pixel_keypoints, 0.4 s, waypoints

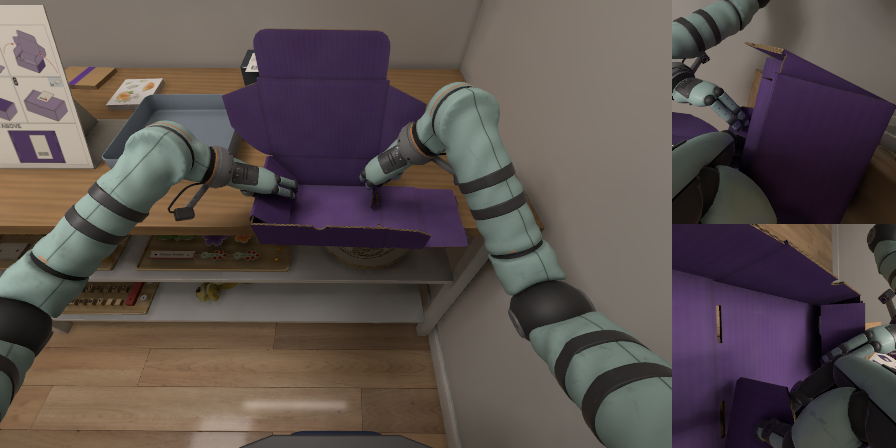R 75 -81 558, -3 8 100, -93 37 -6, 0, tips 19 35 103, 17 44 105, 4 36 103. L -120 -56 563, 12 17 98, -99 0 12, 47, tips 13 -15 105, 17 -77 105, 3 -72 105. Base. Head 0 40. Camera 1285, 0 -61 -79

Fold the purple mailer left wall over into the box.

R551409501543432501533438501t497532479i498475485m501492495 L418427515423461506449461518t501500500i500506501m500503500 B500500500
